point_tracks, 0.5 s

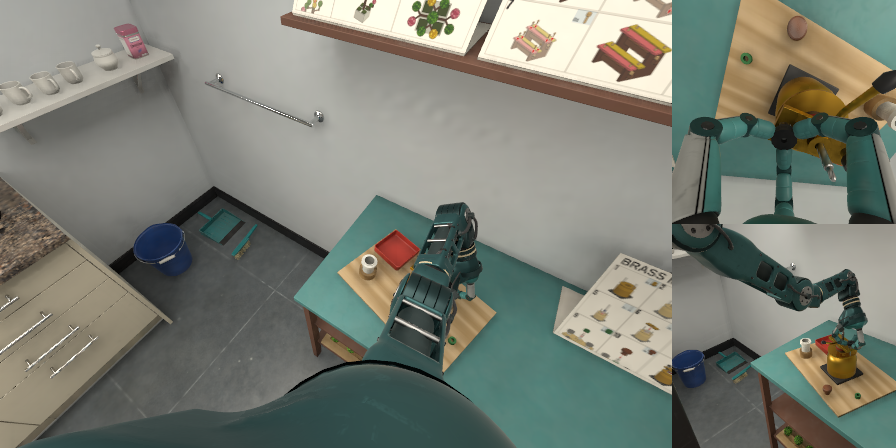R 311 174 817, 0 62 78, -57 -65 51, 23, tips 0 -20 135, 18 10 135, -17 10 135. Base. Camera 918, 0 -62 -78
0: (460.1, 263.2, 0.723)
1: (451.6, 291.0, 0.806)
2: (439.9, 279.4, 0.828)
3: (0.000, -0.020, 0.135)
4: (0.018, 0.010, 0.135)
5: (-0.017, 0.010, 0.135)
base: (0.000, 0.000, 0.000)

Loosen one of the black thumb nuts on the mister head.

0: (460.3, 263.2, 0.721)
1: (453.9, 287.0, 0.812)
2: (437.7, 283.6, 0.818)
3: (0.000, -0.021, 0.135)
4: (0.019, 0.010, 0.135)
5: (-0.018, 0.010, 0.135)
